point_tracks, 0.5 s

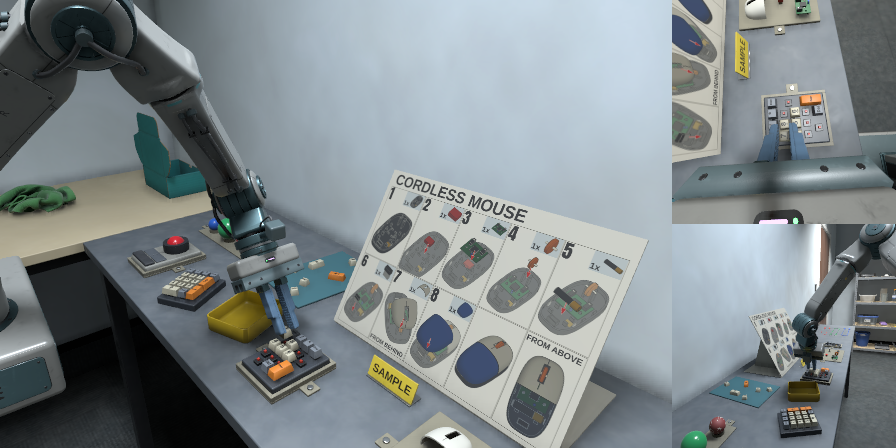R -81 162 774, 34 94 -4, -77 25 -59, 14. Camera 505, -1 -93 -38
0: (259.9, 253.1, 0.778)
1: (293.3, 319.1, 0.784)
2: (275.8, 327.1, 0.764)

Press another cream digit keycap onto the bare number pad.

0: (260.7, 257.8, 0.783)
1: (293.3, 323.8, 0.788)
2: (276.1, 331.5, 0.768)
